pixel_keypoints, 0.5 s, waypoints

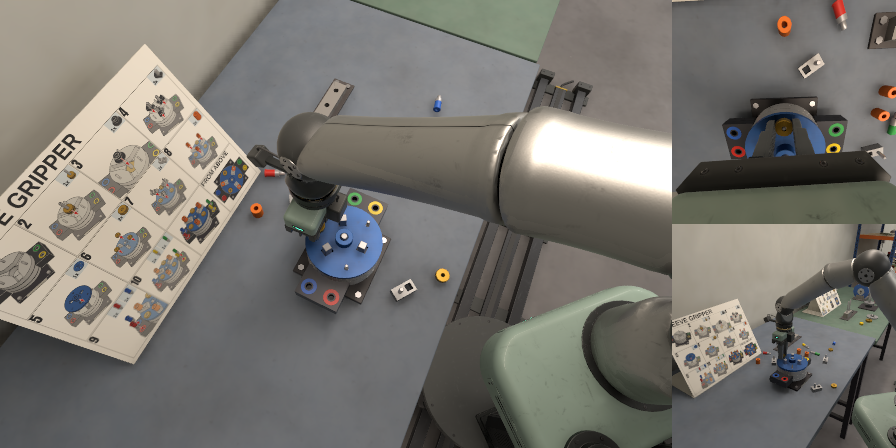R -31 1 636, -1 40 92, 39 -84 37, 23. Base. Camera 686, 1 -39 -92

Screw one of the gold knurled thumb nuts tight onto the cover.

R478448499475522494486476504 B500500500
